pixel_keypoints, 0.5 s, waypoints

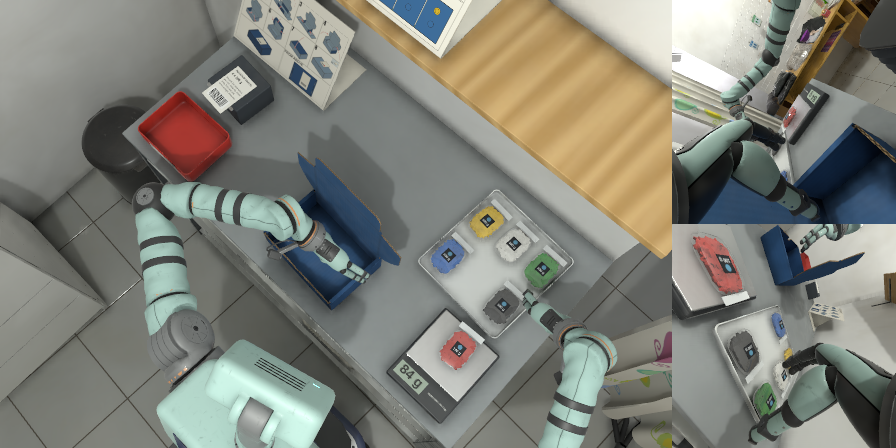R 439 186 1397, 32 -1 95, -73 -64 24, 77, tips 12 -6 105, 18 84 105, 3 85 105. L 24 92 1430, 36 25 90, -74 -51 44, 78, tips 12 6 105, 18 -85 106, 3 -85 105. Base. Camera 1511, -3 -32 -95

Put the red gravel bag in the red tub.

R704643500723652501690609500t500500500m500500500 L573655463567625465602672475m500500500 B500500500
